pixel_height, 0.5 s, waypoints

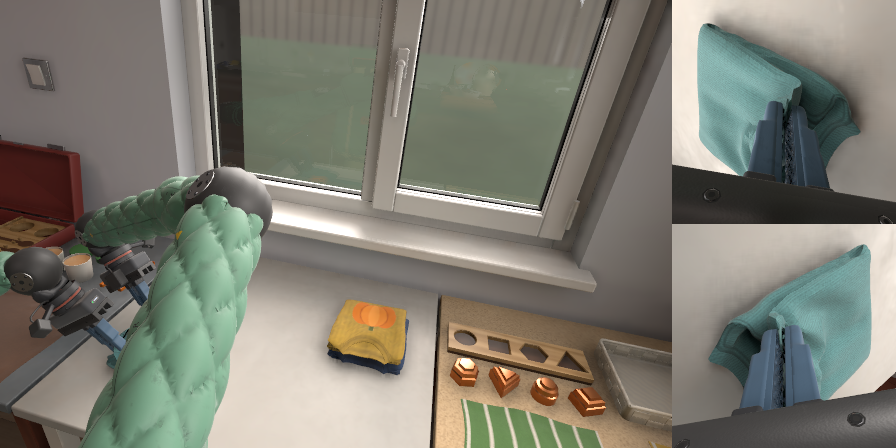R -378 628 744, 54 81 -23, 80 -58 -16, 4. L -399 627 625, 58 81 0, -80 57 17, 5. Base. Camera 686, 3 46 89, 100 -7 0

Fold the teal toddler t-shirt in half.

R151308054500500500501 L116345055500500500501
